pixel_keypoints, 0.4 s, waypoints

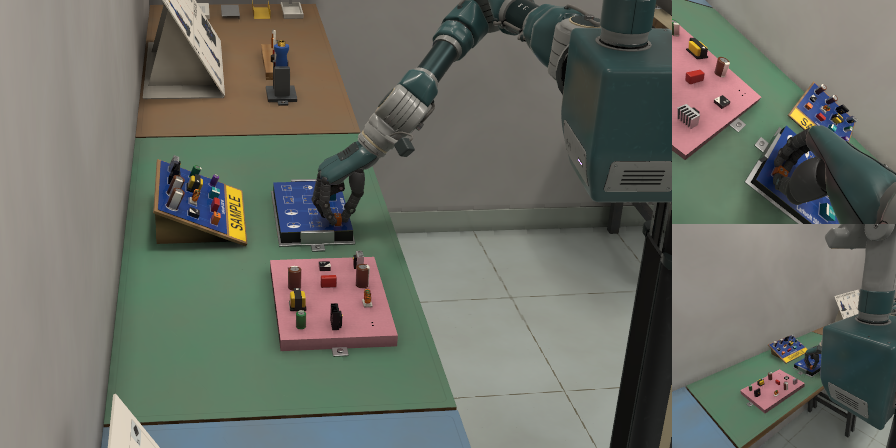R 4 -15 2023, -6 89 45, -98 4 -21, 6, tips 15 36 124, 24 58 124, 6 57 125, -10 43 56, -22 42 51. Base. Camera 954, 3 -89 -46

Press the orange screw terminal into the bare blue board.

R506398500509488501493489500t500499500i500501500m500501500r500499500l501500501 B500500500
